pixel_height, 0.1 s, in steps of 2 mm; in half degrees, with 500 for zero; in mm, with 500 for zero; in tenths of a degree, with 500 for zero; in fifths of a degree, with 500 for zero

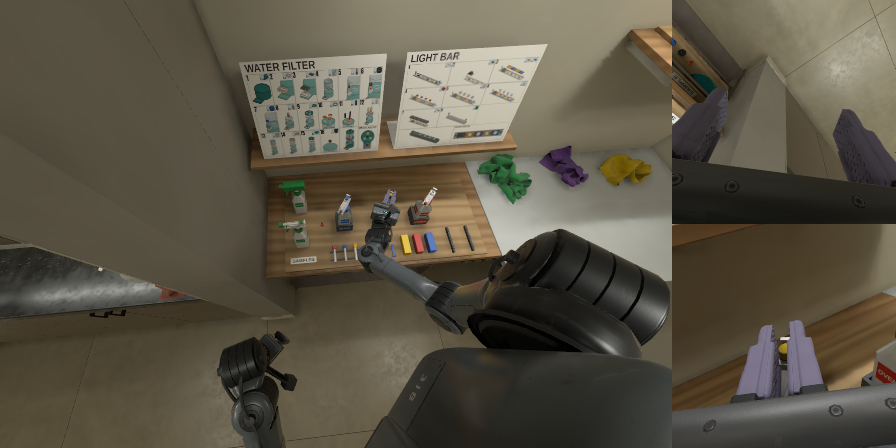R 212 808 510, 34 12 93, 94 0 -34, 12. L -173 737 -35, 0 100 0, -64 0 -77, 94. Base. Head -50 65. Camera 1885, 0 90 43, 100 0 0

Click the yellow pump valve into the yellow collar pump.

R390193539501500500511 L270355574 B500500500
